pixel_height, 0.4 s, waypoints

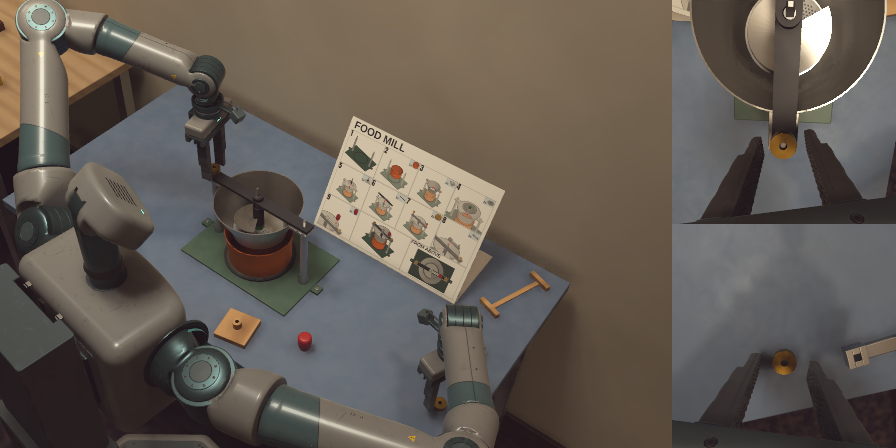R 285 1460 891, 0 100 0, 86 0 51, 54. L -233 1277 1383, 0 100 0, -43 0 -90, 47. Base. Camera 1498, 3 73 69, 100 -4 0

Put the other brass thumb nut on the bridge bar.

R439402016500500500500 L213166221 B500500500
